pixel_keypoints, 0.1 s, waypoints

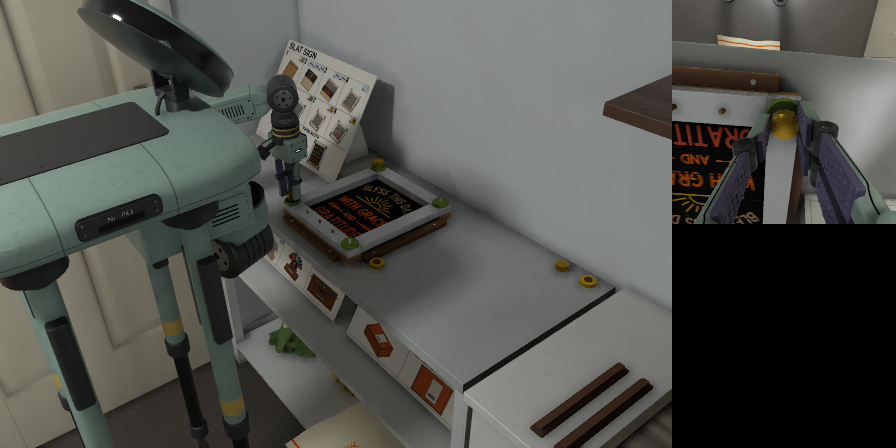R -107 -83 1553, 5 83 55, -64 -40 66, 25. Base. Camera 848, -5 -83 -55

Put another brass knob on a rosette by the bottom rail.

R451381500460454497451440503 B500500500
